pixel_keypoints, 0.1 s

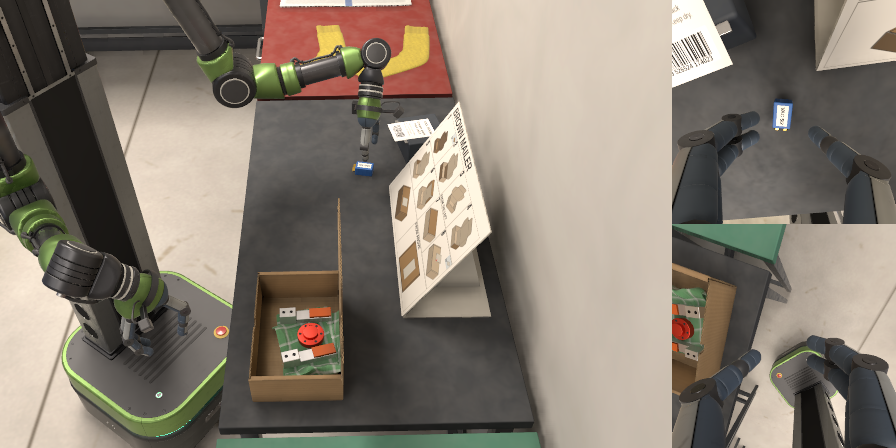R -316 207 1205, 17 74 66, -89 40 -21, 50, tips 0 -34 146, 12 33 147, -12 32 146. L 82 -198 1690, 1 70 71, -21 70 -69, 53, tips 0 36 146, 12 -35 147, -12 -34 146. Base. Camera 1151, -1 -70 -71

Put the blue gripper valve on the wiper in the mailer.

R304602500347654500309680500t500500500i500500500m500500500 L532328502527400500533371503t500501500i500499500m500500500 B500500500
